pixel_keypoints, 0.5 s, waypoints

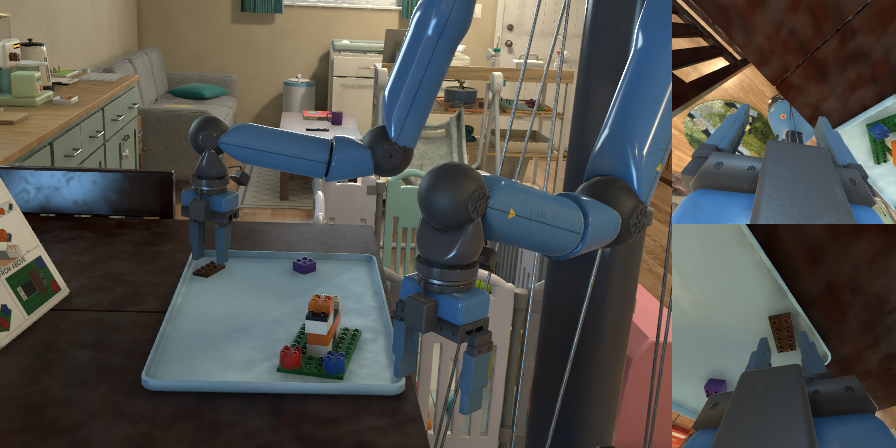R -234 57 1521, -4 96 29, -92 -15 37, 41. L 116 183 943, -4 95 29, -64 -25 73, 94. Base. Camera 547, 4 -96 -29

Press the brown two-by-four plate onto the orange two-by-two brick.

R374459502 L607591500 B500500500
